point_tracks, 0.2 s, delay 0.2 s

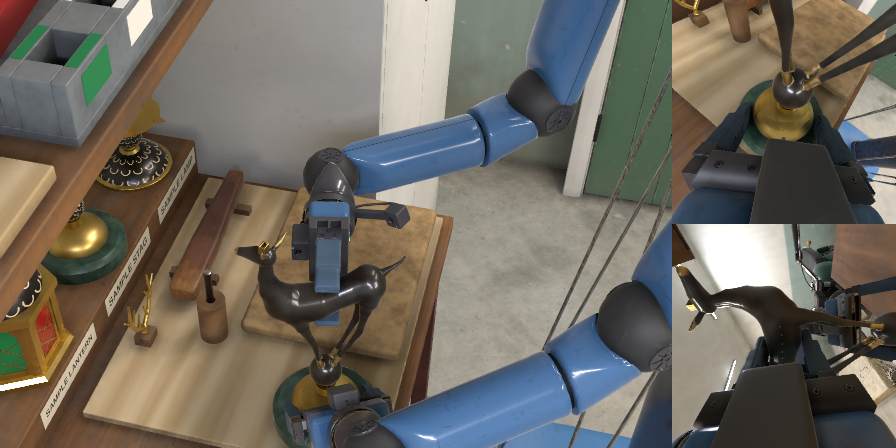R -10 89 1196, -2 68 -73, -1 73 68, 48. L -7 233 1305, -22 -8 97, 96 -19 21, 94. Base. Camera 1118, 1 -73 -68
0: (328.4, 228.3, 1.284)
1: (326.4, 278.6, 1.173)
2: (326.0, 317.7, 1.220)
10: (351.6, 430.0, 1.188)
11: (371.4, 394.6, 1.317)
12: (286.4, 414.2, 1.293)
base: (0.000, 0.000, 0.000)

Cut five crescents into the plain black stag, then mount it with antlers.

0: (355.6, 232.9, 1.280)
1: (325.5, 282.8, 1.177)
2: (325.2, 316.1, 1.217)
10: (351.7, 431.6, 1.190)
11: (371.5, 396.2, 1.319)
12: (286.6, 415.8, 1.295)
